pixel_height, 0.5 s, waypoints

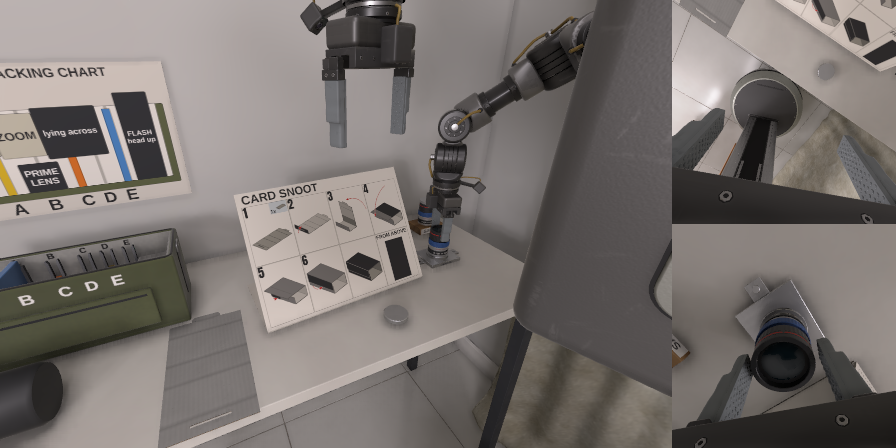R 282 404 782, 0 100 0, 7 0 -100, 63. L 44 67 423, 0 100 0, 72 0 70, 110. Base. Camera 492, -1 43 90, 100 3 0

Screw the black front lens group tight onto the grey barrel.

R439230087500500500451 L370129424 B500500500
